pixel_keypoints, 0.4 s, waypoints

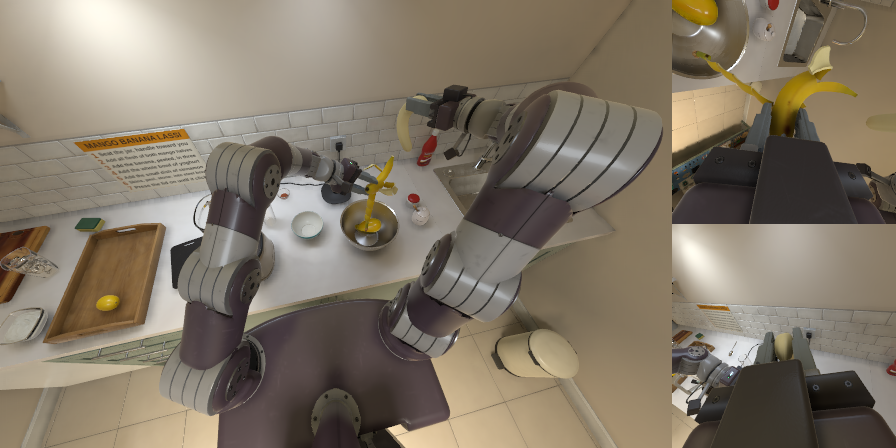R 199 -303 556, -59 -53 61, 79 -50 34, 25. L 106 -123 718, 83 18 54, 50 -67 -54, 36. Base. Head -12 56. Camera 1852, 0 -55 -83

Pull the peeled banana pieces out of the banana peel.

R624333498573320500583313496 L500445594533451592525465581 B500500500
